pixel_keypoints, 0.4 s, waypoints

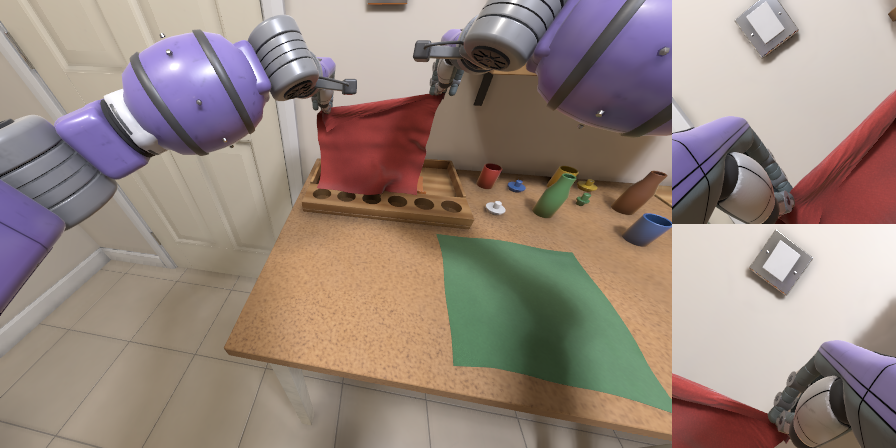R 196 -254 453, 9 27 96, 14 -96 25, 0, tips 14 51 120, 23 52 124, 4 56 126, -12 49 122. L -18 -249 508, 9 27 96, -14 96 -26, 0, tips 14 -46 122, 17 -57 125, 4 -55 124, -12 -51 122. Base. Head 8 42. Camera 360, 0 -74 -67

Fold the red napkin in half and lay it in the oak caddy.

R625205533598308526598296525t504518490i497486493m501490495r500501500 L483251530491333524492321523t505476487i503518492m501507496r500499500 B500500500
